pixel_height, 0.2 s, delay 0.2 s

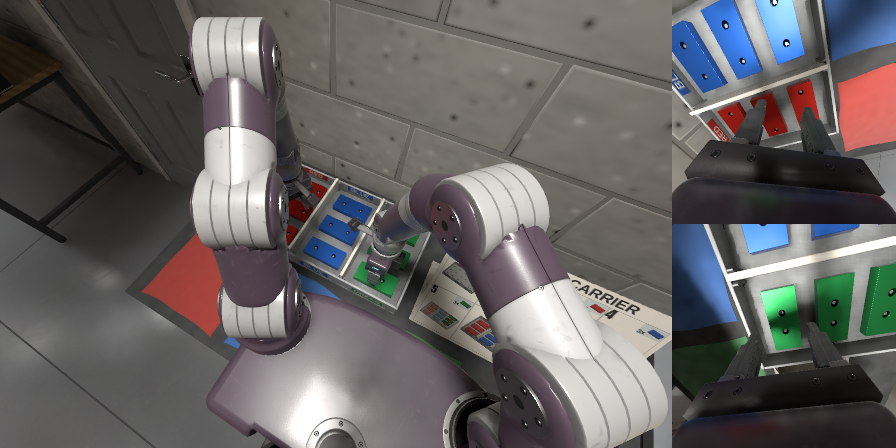R 110 722 291, 0 100 1, 48 0 88, 63. L -110 673 445, 0 100 1, -85 1 -52, 50. Base. Camera 819, 0 86 51, 100 0 0

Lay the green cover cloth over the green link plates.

R378268096 L294207145 B461501473
